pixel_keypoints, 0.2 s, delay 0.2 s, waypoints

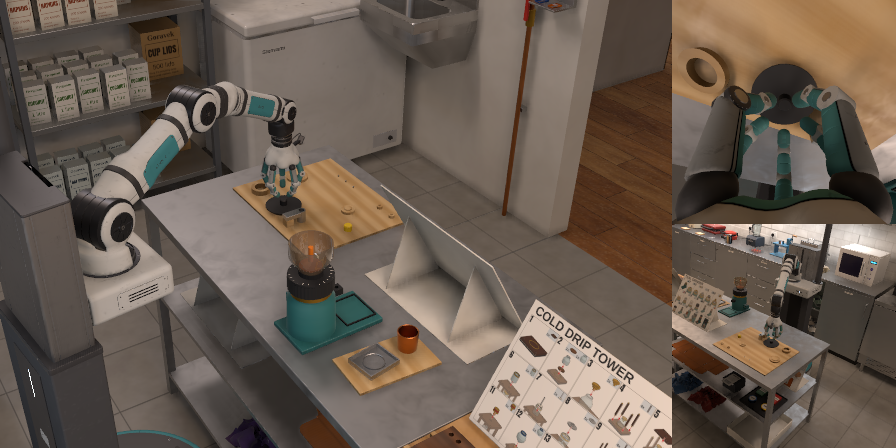R -156 -105 2548, -1 84 54, 8 54 -84, 42, tips 0 -28 147, 28 -9 147, 18 24 146, -18 24 147, -27 -9 147. Base. Camera 2146, 1 -84 -54

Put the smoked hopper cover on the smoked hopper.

R446407507447454505447467508t500503500i495502500m497496500r503496500l503501500 B500499500
